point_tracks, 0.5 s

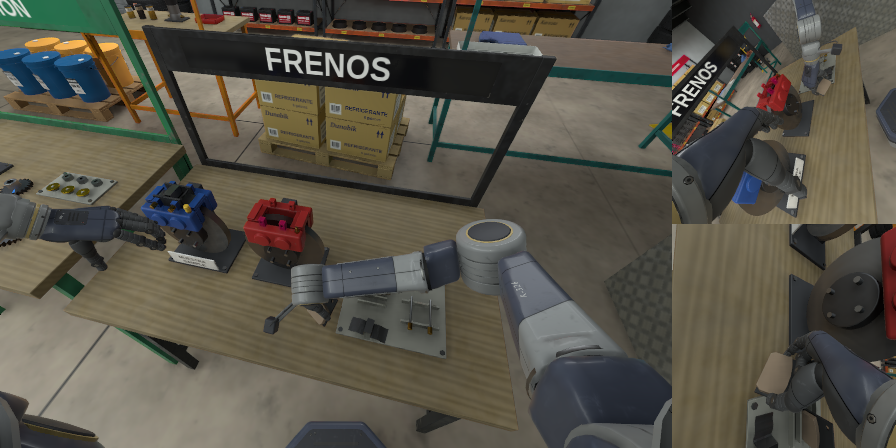R -47 212 720, 38 65 66, -59 -38 72, 42, tips 15 8 125, 15 87 125, 6 44 66, -10 42 59, -21 41 54. L -412 62 565, 13 57 81, -92 36 -11, 96, tips 15 12 123, 21 -106 124, 4 -106 125, -13 -107 122, -28 -104 102. Base. Head 0 49. Camera 743, 0 -66 -75
0: (294.7, 281.6, 0.641)
1: (323.6, 313.3, 0.697)
2: (310.4, 298.9, 0.742)
3: (0.015, 0.008, 0.125)
4: (0.015, 0.087, 0.125)
5: (0.006, 0.044, 0.066)
6: (-0.010, 0.042, 0.059)
7: (-0.021, 0.041, 0.054)
10: (77.9, 219.3, 0.467)
11: (100.6, 264.9, 0.558)
12: (158.7, 243.1, 0.571)
13: (0.015, 0.012, 0.123)
14: (0.021, -0.106, 0.124)
15: (0.004, -0.106, 0.125)
16: (-0.013, -0.107, 0.122)
17: (-0.028, -0.104, 0.102)
base: (0.000, 0.000, 0.000)
head: (0.001, 0.850)

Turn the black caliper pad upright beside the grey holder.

0: (272.3, 307.8, 0.642)
1: (315.8, 319.3, 0.703)
2: (310.0, 303.5, 0.735)
3: (0.017, 0.040, 0.120)
4: (0.018, 0.053, 0.120)
5: (0.006, 0.045, 0.065)
6: (-0.010, 0.042, 0.058)
7: (-0.022, 0.042, 0.052)
10: (77.6, 219.5, 0.467)
11: (100.4, 265.0, 0.558)
12: (158.4, 243.2, 0.571)
